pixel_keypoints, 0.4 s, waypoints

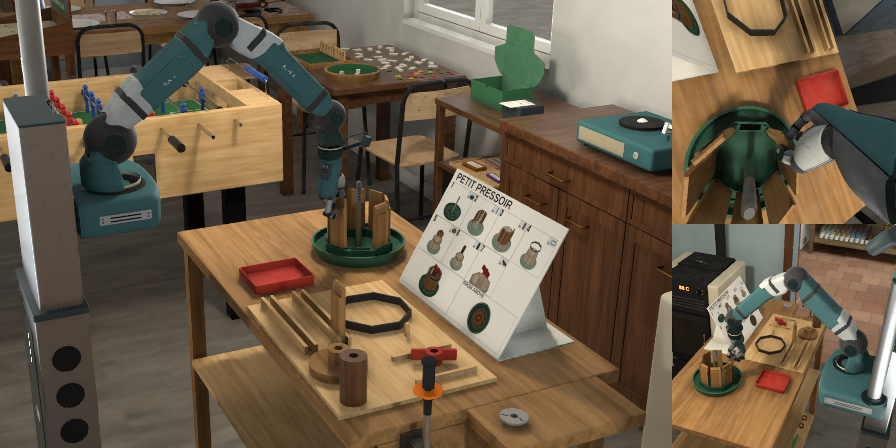R 17 -46 2516, 35 57 74, -48 79 -38, 0, tips 16 52 117, 16 76 108, 5 41 64. Base. Camera 1882, 0 -93 -37

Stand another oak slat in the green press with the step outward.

R489431501t501509494i501496500m500499500 B500500500
